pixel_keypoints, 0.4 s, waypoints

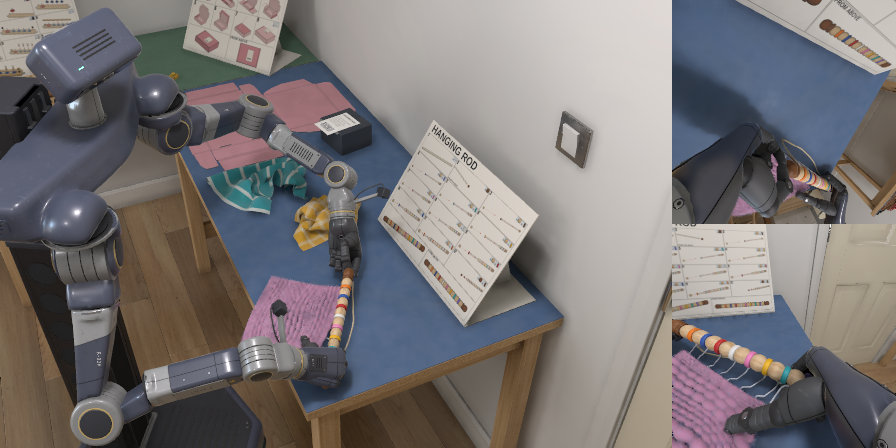R -9 289 1497, 11 26 96, 99 1 -11, 32, tips 60 -13 115, 23 32 93, 5 35 73, -9 35 61, -16 24 69. L 26 113 1612, -12 71 -70, -23 -70 -67, 0, tips 17 -39 102, 20 -50 103, 7 -45 63, -10 -42 56, -22 -41 51. Base. Camera 1953, -2 -78 -63

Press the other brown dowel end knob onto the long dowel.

R488685508484691507505692508t500500501i500498498m501501502r499503496l503500499 L513526491505578489507589492t503483492i503514492m500500500r500499500l500500500 B500500500
